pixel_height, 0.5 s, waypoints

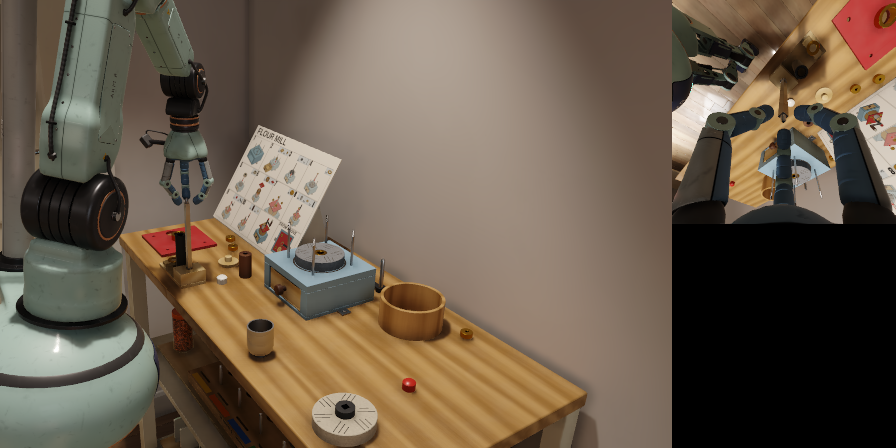R -303 433 1242, -1 100 0, 67 0 75, 27, tips 0 -22 146, 18 11 146, -18 11 146. Base. Camera 641, 2 36 93, 100 -5 0

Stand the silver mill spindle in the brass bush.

R186206185500500500501t500500500i500500500m500500500
